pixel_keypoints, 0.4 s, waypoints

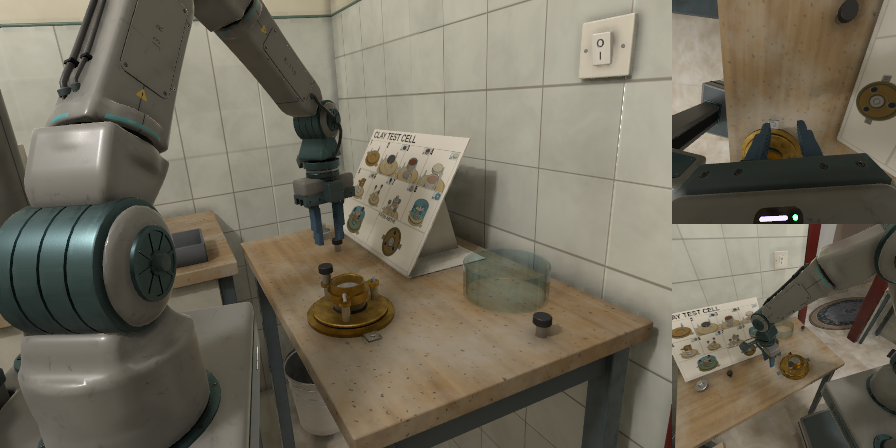R -13 24 836, 10 95 28, 84 -23 50, 37. Base. Camera 372, -9 -95 -30

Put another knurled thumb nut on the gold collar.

R490425592494512577496500602 B500500500
